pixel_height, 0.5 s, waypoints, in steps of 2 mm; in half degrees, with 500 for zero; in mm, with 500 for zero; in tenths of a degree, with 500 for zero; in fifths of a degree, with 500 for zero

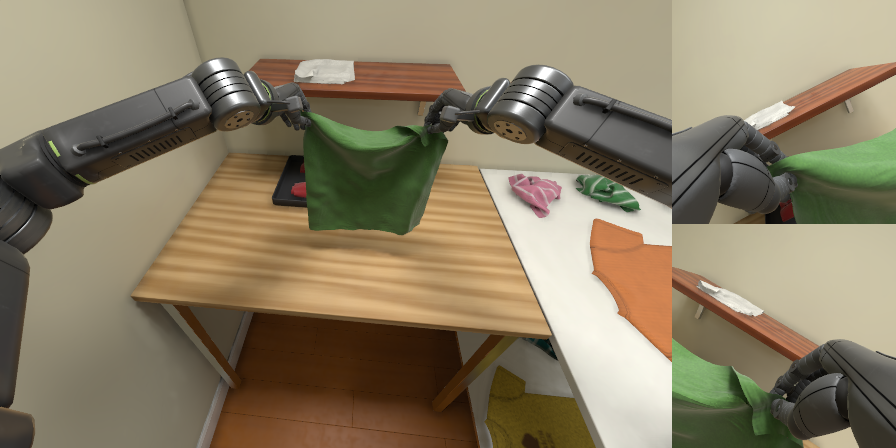R 181 257 509, -26 88 41, 3 -41 91, 0, tips 14 42 101, 19 50 105, 4 48 104, -10 44 102, -24 46 92. L -57 256 534, 38 86 34, -9 40 -91, 0, tips 15 -43 101, 19 -47 107, 3 -37 102, -10 -38 102, -23 -40 92. Base. Head 6 45. Camera 1473, 0 70 71, 100 0 0

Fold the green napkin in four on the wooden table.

R426136599494502513500t503517490i498485494m500493497r500500500l500500500 L311112618504498505500t502483489i497520491m500502499r500500500l500500501 E500501
